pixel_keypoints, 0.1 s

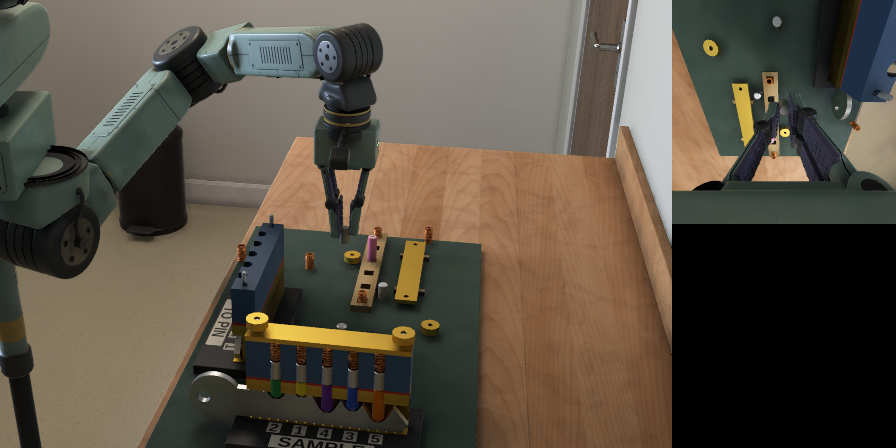R 13 -4 1381, -1 90 45, -99 -7 13, 11. Base. Camera 744, 2 -90 -44

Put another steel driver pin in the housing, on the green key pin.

R482365473490487474472484474 B500500500
